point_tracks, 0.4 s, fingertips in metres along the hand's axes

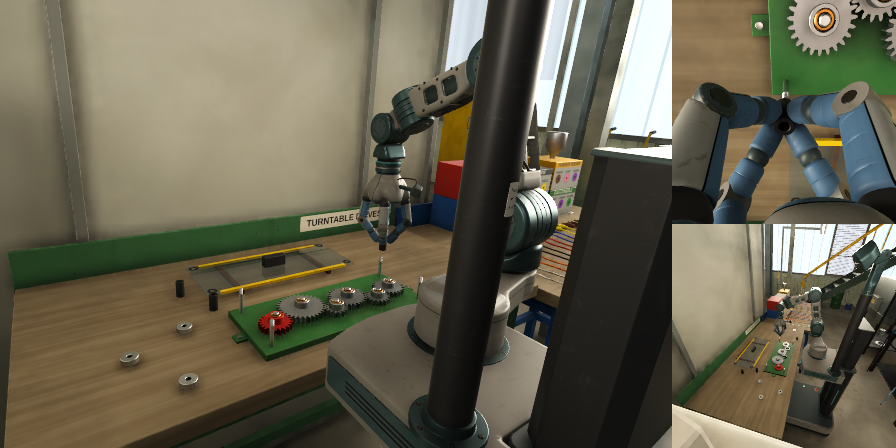R 116 32 1012, -3 96 29, -98 -8 16, 12, tips 0 -16 155, 17 0 154, 0 15 154, -15 0 154. Base. Camera 443, 6 -95 -30
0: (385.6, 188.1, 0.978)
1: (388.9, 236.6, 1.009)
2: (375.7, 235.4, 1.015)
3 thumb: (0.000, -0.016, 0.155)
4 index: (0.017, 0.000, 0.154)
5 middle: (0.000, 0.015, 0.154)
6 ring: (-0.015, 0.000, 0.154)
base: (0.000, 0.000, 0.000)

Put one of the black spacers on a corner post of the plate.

0: (384.6, 202.0, 0.988)
1: (384.8, 249.3, 1.021)
2: (376.7, 248.5, 1.024)
3 thumb: (0.000, -0.011, 0.152)
4 index: (0.006, 0.000, 0.149)
5 middle: (0.000, 0.006, 0.150)
6 ring: (-0.004, 0.000, 0.149)
